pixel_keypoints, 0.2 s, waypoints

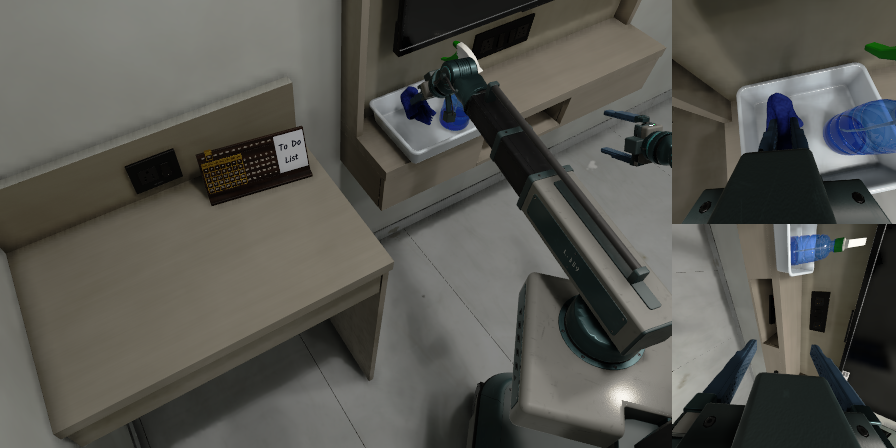R 645 -217 1289, -25 -35 90, -12 -91 -39, 79. L 221 -333 1460, -23 3 97, 93 -30 23, 17. Camera 1068, 0 -60 -80

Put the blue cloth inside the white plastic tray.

R808380501768394502771329499 L601295502588310501579314503
